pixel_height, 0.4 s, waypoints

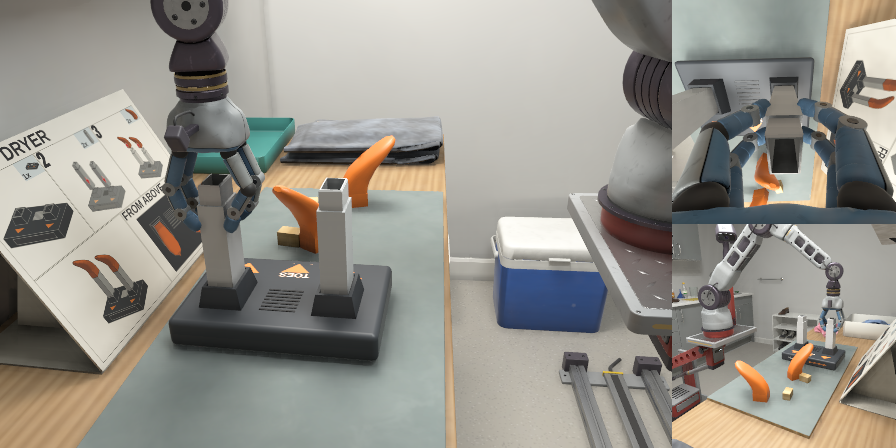R -160 299 684, 0 100 0, -98 0 18, 28, tips 19 -21 146, 18 22 146, -18 22 146, -18 -22 146. Base. Camera 473, -2 42 91, 100 4 0

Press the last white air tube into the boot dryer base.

R218219166500499500485t500522491i500469486m500468485r500531486
